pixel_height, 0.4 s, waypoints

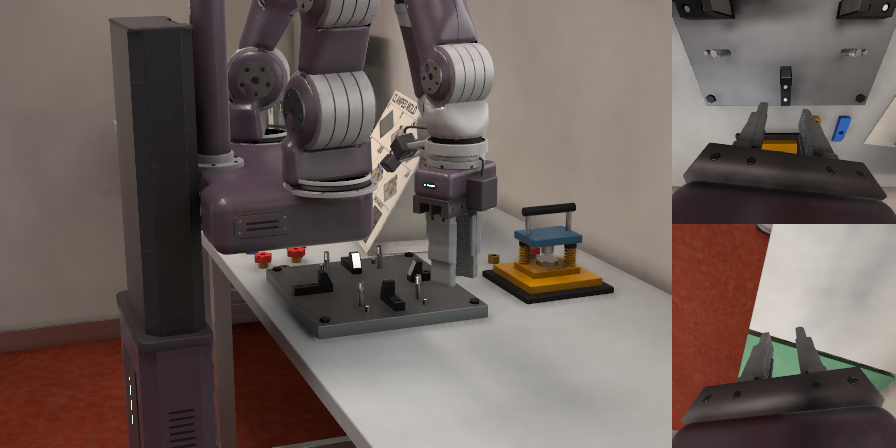R 130 363 1162, 0 100 0, 66 0 75, 34. L 170 488 1776, 1 100 0, -13 0 99, 45. Base. Camera 592, 0 26 97, 100 1 0

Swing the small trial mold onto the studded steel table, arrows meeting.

R454269229500500500500 L467214133500579500511 B500500500
